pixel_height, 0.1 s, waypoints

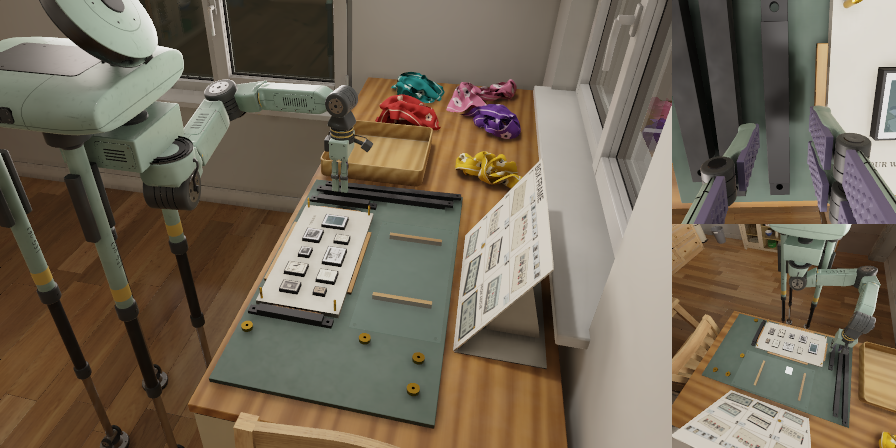R 5 830 1346, 0 100 -1, -27 -1 -96, 35. Base. Camera 922, -1 59 81, 100 2 0

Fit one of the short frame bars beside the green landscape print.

R342183083501498500497 B500500500
